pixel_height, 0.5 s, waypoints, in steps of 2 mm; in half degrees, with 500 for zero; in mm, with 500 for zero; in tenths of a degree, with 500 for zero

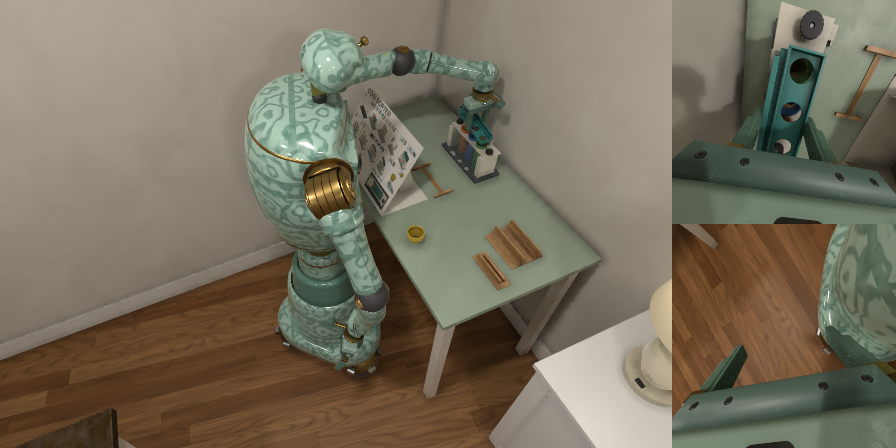R -104 1476 635, -40 91 -9, 11 15 98, 110. L 438 1031 1308, 0 100 0, -93 0 -36, 54. Base. Camera 1956, -6 77 64, 100 8 0

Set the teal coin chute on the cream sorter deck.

R339351240 L474124461500500500491 B500500500
